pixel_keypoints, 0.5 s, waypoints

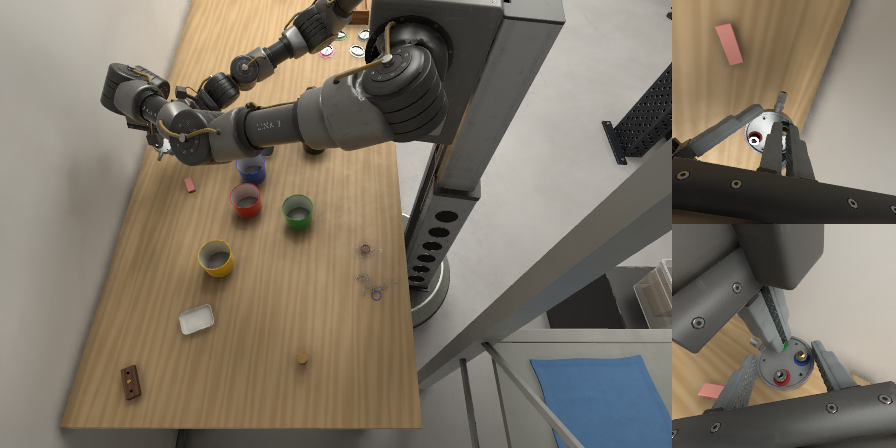R -468 -227 1082, -77 63 8, -61 -77 17, 64. L -479 -221 1058, -29 39 87, -96 -13 -26, 6. Base. Camera 1724, 1 -50 -87

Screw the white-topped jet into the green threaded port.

R362332500337390501323360499 L316334500314374499329378501 B500500500
